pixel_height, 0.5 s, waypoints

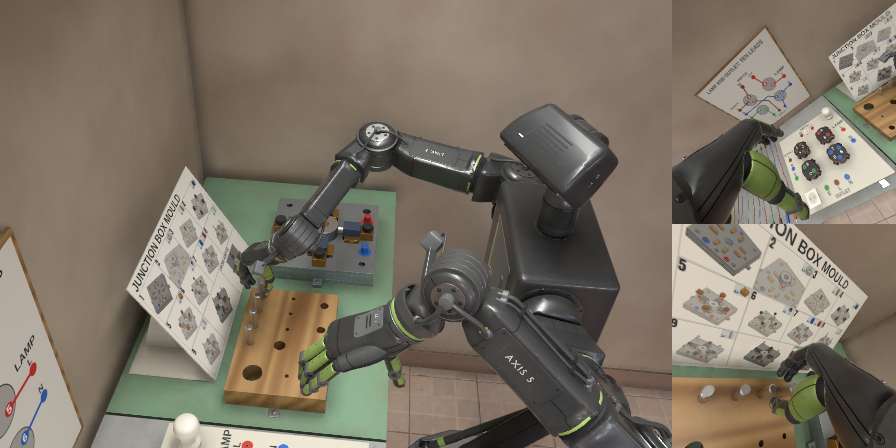R -143 1046 1051, 0 100 1, -82 0 57, 30, tips 16 24 125, 24 70 125, 7 69 125, -10 40 66, -22 39 60. L 45 703 544, 0 100 0, 100 0 -9, 96, tips 15 12 123, 21 -106 124, 4 -106 125, -13 -107 122, -28 -104 102. Base. Camera 1173, 2 63 77, 100 -3 0

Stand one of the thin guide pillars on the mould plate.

R257298087t500500500i500499500m500500500r500500499l500500499 L353375470500500500500 B500500500
